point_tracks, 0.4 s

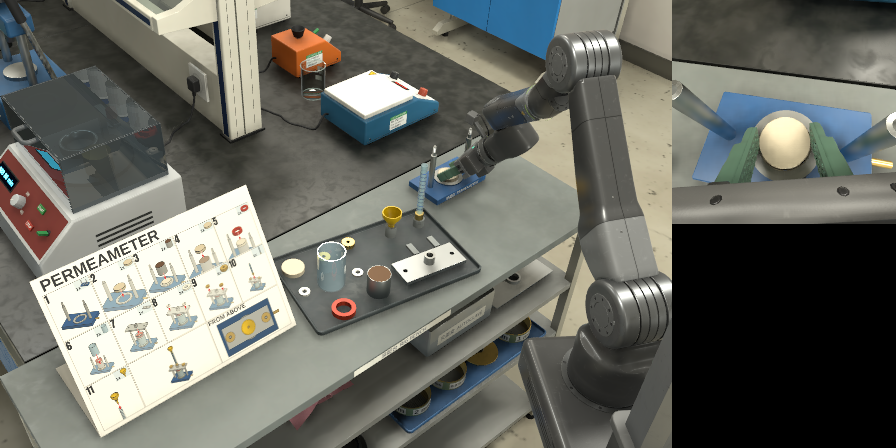R 276 -130 1851, -56 28 78, 59 -52 62, 48. Base. Camera 1140, 1 -76 -65
0: (483.0, 152.4, 1.757)
1: (440.8, 176.5, 1.830)
2: (454.8, 163.3, 1.872)
base: (0.000, 0.000, 0.000)

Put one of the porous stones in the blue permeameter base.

0: (482.8, 152.6, 1.758)
1: (439.6, 177.9, 1.827)
2: (455.8, 162.5, 1.876)
